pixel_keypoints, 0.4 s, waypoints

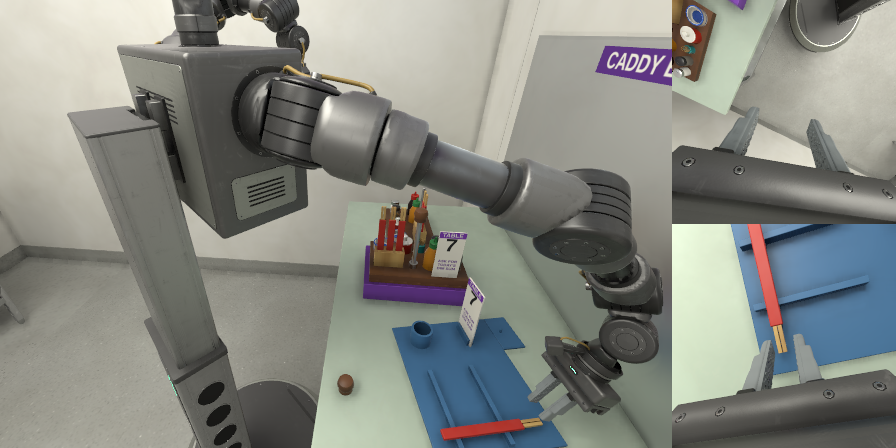R 398 352 621, -42 80 43, -10 -51 85, 25. L -121 -337 1007, 0 86 51, -98 10 -17, 60. Base. Camera 1507, 0 -86 -51

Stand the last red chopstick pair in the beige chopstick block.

R750727492713804487696763496 L458276500
